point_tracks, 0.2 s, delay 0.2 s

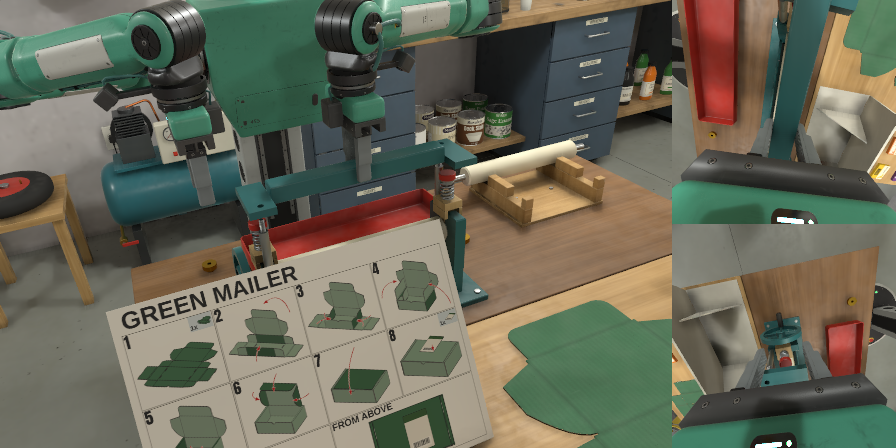R -188 -52 779, 8 86 51, -36 -45 81, 54. L 34 -86 844, 8 85 51, 37 45 -81, 32. Base. Camera 1420, -8 -86 -51
0: (182.5, 103.6, 0.718)
1: (205.8, 196.7, 0.749)
2: (197.0, 175.9, 0.809)
10: (352.1, 89.9, 0.782)
11: (364.1, 173.3, 0.823)
12: (350.5, 160.7, 0.865)
base: (0.000, 0.000, 0.000)

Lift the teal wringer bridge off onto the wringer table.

0: (182.9, 103.1, 0.718)
1: (206.1, 196.2, 0.750)
2: (197.3, 175.5, 0.810)
10: (396.5, 64.8, 0.787)
11: (404.7, 147.8, 0.831)
12: (392.2, 138.7, 0.865)
